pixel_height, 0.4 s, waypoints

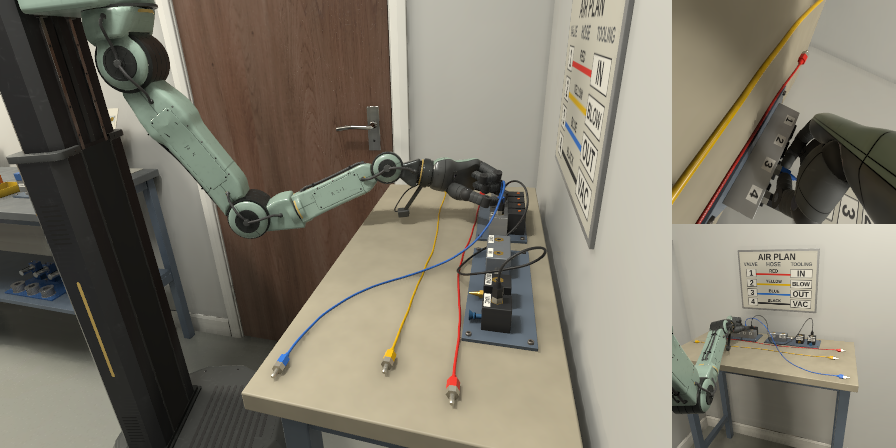R 331 348 867, 65 24 -72, 74 0 67, 0, tips 21 42 129, 24 68 132, 8 54 76, -13 52 67. Camera 411, -4 39 92, 100 9 0

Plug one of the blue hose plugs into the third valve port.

R500199065500500500505t500496500i499504500m500500500r500500500
